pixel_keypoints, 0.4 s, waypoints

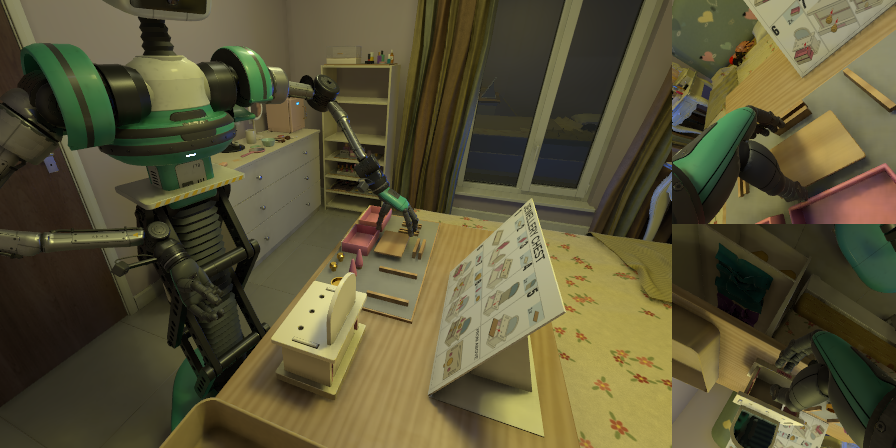R -263 179 700, 83 25 -49, 1 89 46, 24, tips 15 27 124, 24 66 125, 6 66 125, -10 40 66, -21 39 60. L 192 18 1054, 2 88 47, -92 -16 35, 92, tips 15 7 124, 21 -100 126, 4 -101 125, -12 -101 122, -28 -100 104. Base. Camera 575, -1 -89 -46

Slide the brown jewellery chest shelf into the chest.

R345593499376608496380635501t500500500i500500500r499500500l500500500 L560474515540518515576528513t500500500i500500499r500500500
